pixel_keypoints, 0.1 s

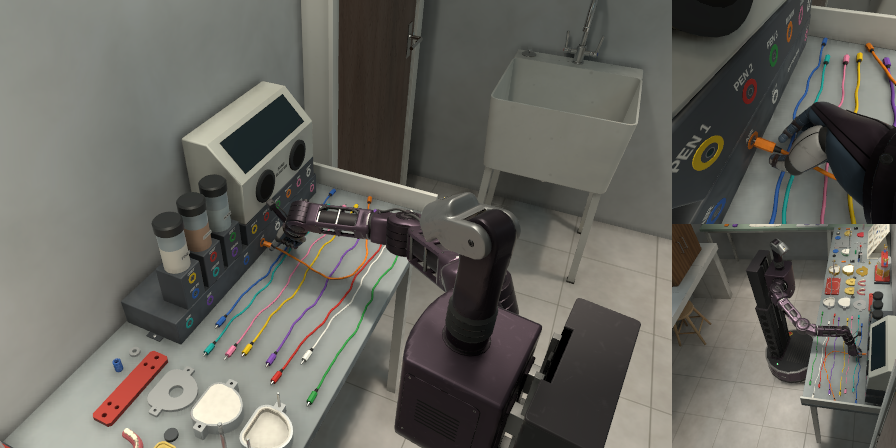R -162 57 1501, -62 62 47, 40 -26 88, 10, tips 12 23 104, 13 56 106, 6 36 60, -8 34 54, -18 33 48. Base. Camera 1012, 0 -79 -62

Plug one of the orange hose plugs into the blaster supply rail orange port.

R466489500438533502441529498t500505500i500493500m500501502r500500501l500500502 B500500500
